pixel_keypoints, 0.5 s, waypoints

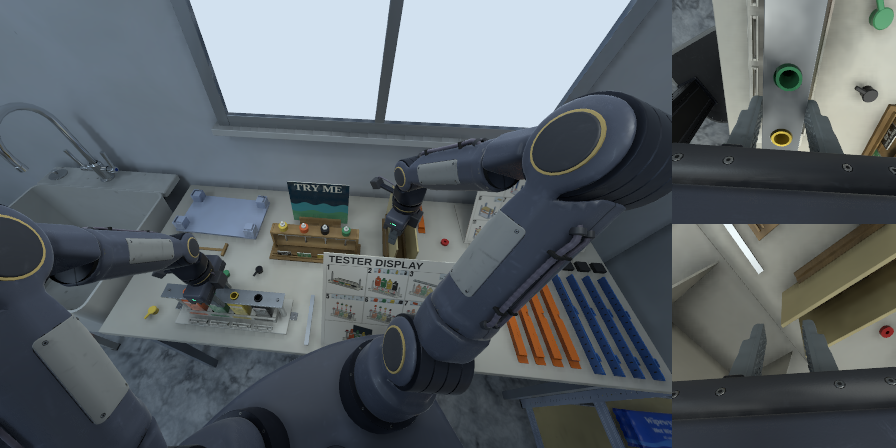R 168 30 718, 0 62 79, 58 -64 50, 35. L -307 193 700, 9 62 78, 9 -79 61, 39. Base. Head -25 52. Camera 799, 0 -61 -79

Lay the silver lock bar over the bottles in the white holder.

R568471500 L367577516392594510385620519 B500500500 E501500
